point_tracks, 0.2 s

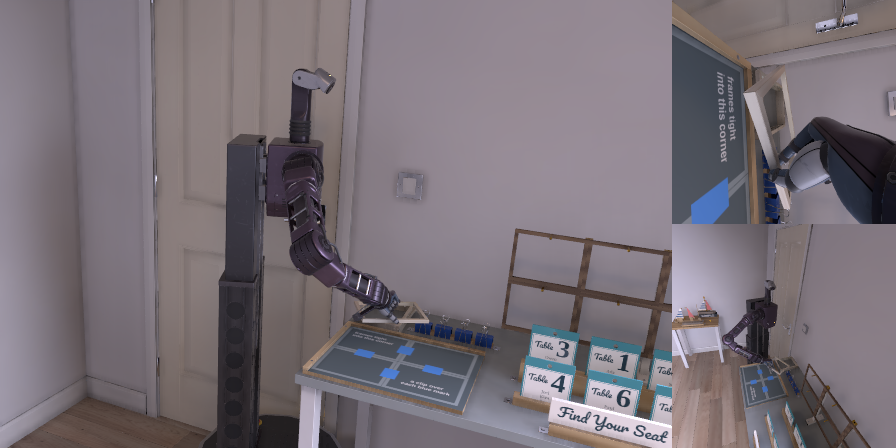R 175 280 1850, 57 72 39, -12 -40 91, 2, tips 13 27 105, 14 45 106, 5 38 53, -8 36 47, -18 35 43. Base. Camera 838, 6 -96 -26
0: (371.7, 289.7, 1.803)
1: (394.6, 319.1, 1.840)
2: (393.1, 315.2, 1.859)
3: (0.013, 0.027, 0.105)
4: (0.014, 0.045, 0.106)
5: (0.005, 0.038, 0.053)
6: (-0.008, 0.036, 0.047)
7: (-0.018, 0.035, 0.043)
base: (0.000, 0.000, 0.000)

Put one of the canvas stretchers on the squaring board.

0: (362.3, 293.3, 1.793)
1: (386.2, 324.6, 1.818)
2: (386.0, 320.8, 1.837)
3: (0.015, 0.039, 0.101)
4: (0.015, 0.034, 0.103)
7: (-0.018, 0.034, 0.044)
